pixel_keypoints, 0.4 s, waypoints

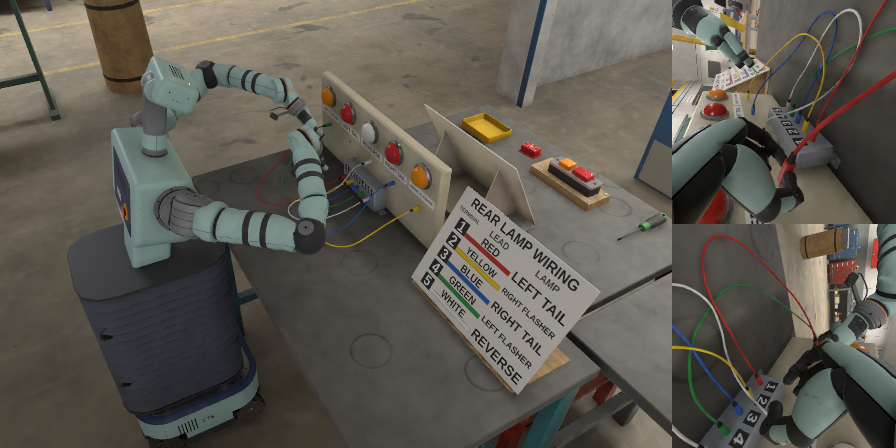R -31 -171 1640, 58 51 63, -38 -52 77, 13, tips 14 22 91, 14 58 91, 6 37 61. L -52 -286 1803, 50 46 73, -47 -57 68, 2, tips 14 -28 90, 16 -48 92, 6 -38 54. Base. Camera 1089, -1 -76 -65

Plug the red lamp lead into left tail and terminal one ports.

R473388442500435438498423444t500500500i500500500m500500500 L484352504502382502503384505t501491496i502509494m500501499 B500500500
